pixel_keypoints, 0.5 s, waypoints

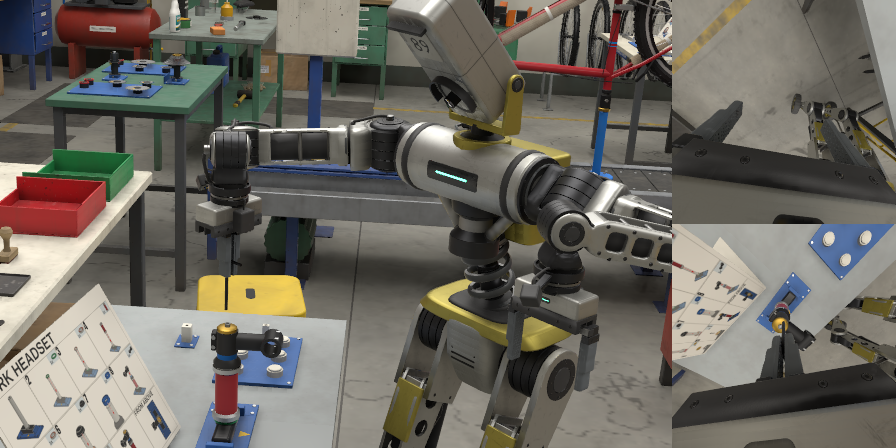R -184 76 1735, -5 95 32, 64 -21 73, 4. L 299 200 1445, -5 95 31, -65 -27 71, 110. Base. Camera 1662, 5 -95 -31

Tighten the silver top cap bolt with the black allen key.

R395478492391580493397576492 L718592500 B500500500
